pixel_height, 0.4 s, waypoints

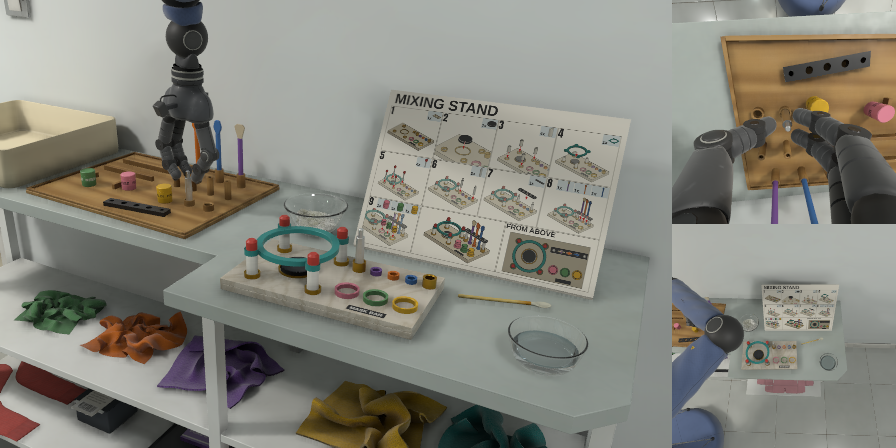R -283 434 1256, -5 100 3, -83 -5 56, 20, tips 0 -22 176, 15 21 178, -15 21 178. Base. Camera 518, 1 40 92, 100 -3 0

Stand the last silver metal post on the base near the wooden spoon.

R187176070500500500501t500500500i500500500m500500501 B500500500
